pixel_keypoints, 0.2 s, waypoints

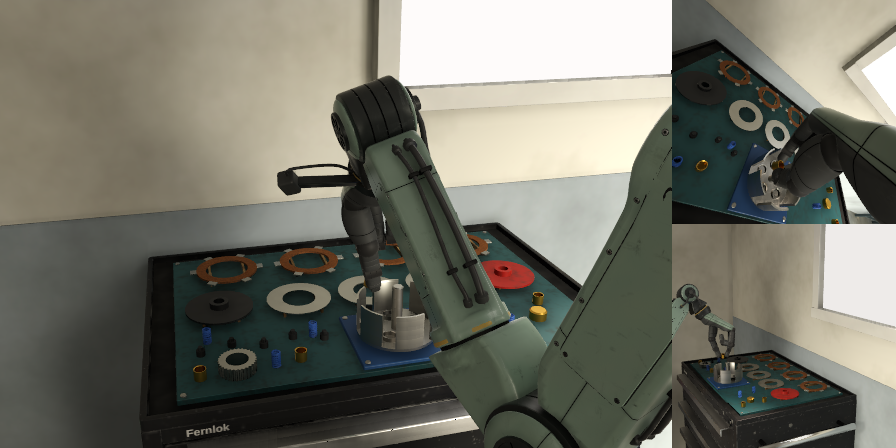R 47 63 840, 14 92 37, -3 -37 93, 3, tips 19 40 148, 21 71 151, 8 53 82, -13 49 73. Base. Camera 476, 0 -93 -37

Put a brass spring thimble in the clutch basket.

R535438519542570520542560515t500505499i501496499m500500500r500500500 B500500501
